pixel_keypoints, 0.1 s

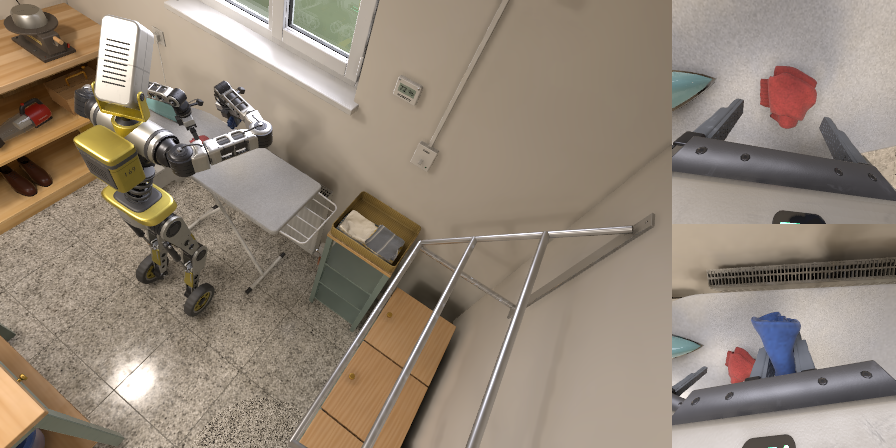R -471 -479 1663, -5 32 95, 90 42 -10, 22. L -678 -435 1705, -1 49 87, 50 75 -42, 107. Base. Camera 2195, 18 -57 -80

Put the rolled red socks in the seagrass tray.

R392320500396343499401347500 L349337504363378504355352504 B500500500
